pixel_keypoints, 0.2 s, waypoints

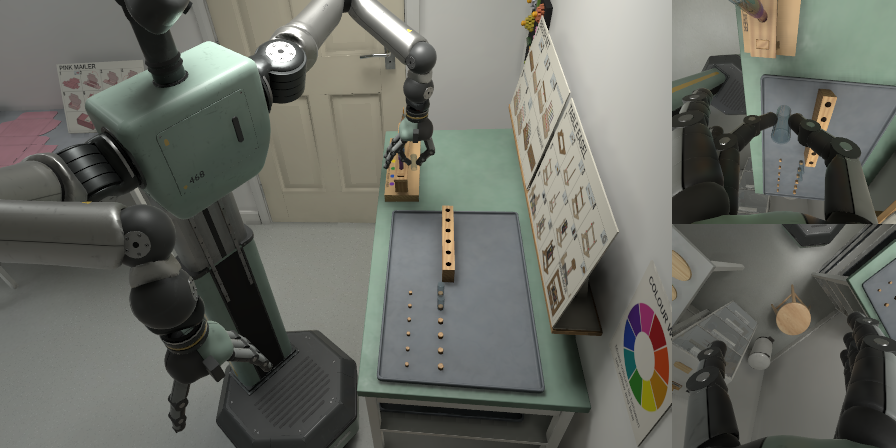R -179 251 763, 12 70 70, 71 -55 43, 126, tips 0 -75 145, 23 74 147, 0 74 147, -23 74 147. L 225 -182 1423, 7 70 71, 99 6 -15, 11, tips 0 14 144, 23 -81 144, 0 -15 146, -23 -78 145. Base. Camera 1114, -12 -70 -70

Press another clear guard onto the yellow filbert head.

R358680500 L576329520577381519570382518t500478488i500500500m500534480r500500500 B500500500
